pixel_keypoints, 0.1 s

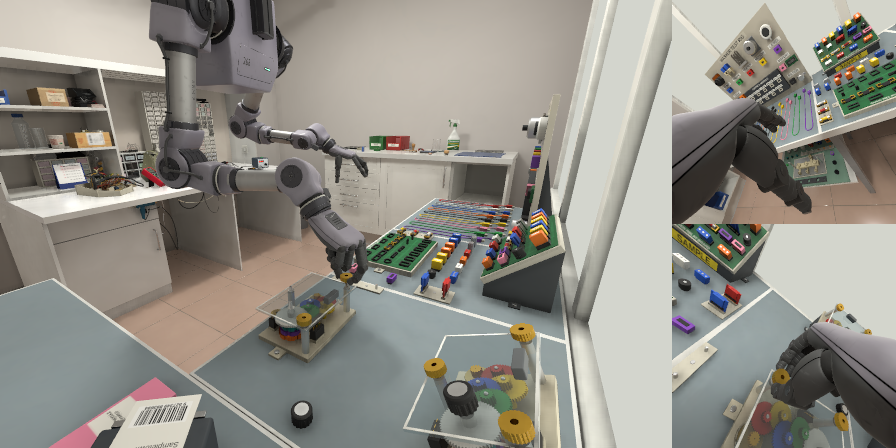R 22 105 624, 2 95 30, 84 15 -52, 18, tips 15 30 124, 22 63 125, 5 62 125, -12 43 56, -28 40 51. L 60 -187 1207, 25 94 25, -94 17 29, 96, tips 15 12 123, 26 -105 124, 5 -106 125, -16 -106 122, -40 -102 103. Base. Camera 391, -1 -95 -31

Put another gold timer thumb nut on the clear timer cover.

R510492499505573493515577505t502518494i499491497m500490495r500500500l500500500 B500500500
